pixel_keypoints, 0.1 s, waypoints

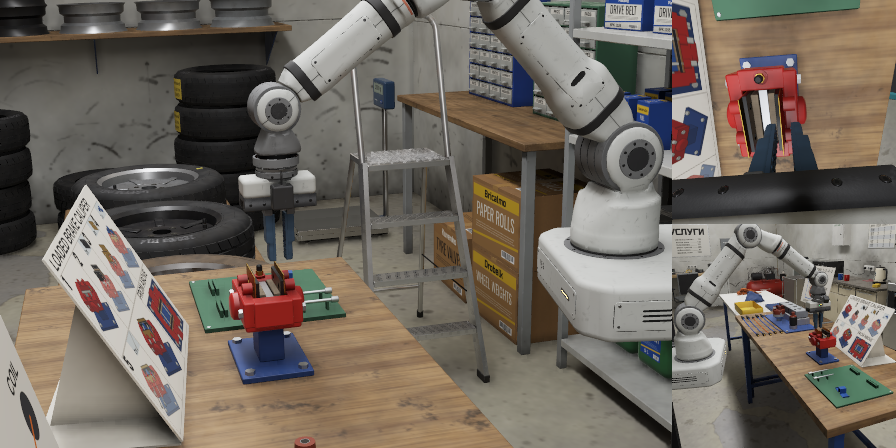R -87 43 1453, 3 96 26, 96 -9 25, 14. Base. Camera 589, -3 -96 -26

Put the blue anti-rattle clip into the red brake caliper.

R441406559429517551459509563 B500500500
